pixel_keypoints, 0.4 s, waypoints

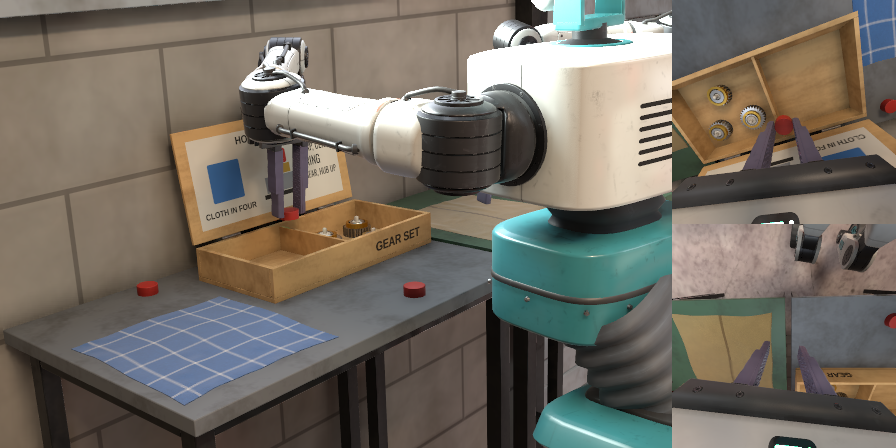R 276 -54 1566, -5 91 41, -80 21 -56, 52. L -81 -28 1573, 0 94 33, -80 20 -56, 33. Base. Camera 486, -5 -96 -27

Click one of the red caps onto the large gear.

R668351500674445500644457500 L486371528476473530496466526 B499500500
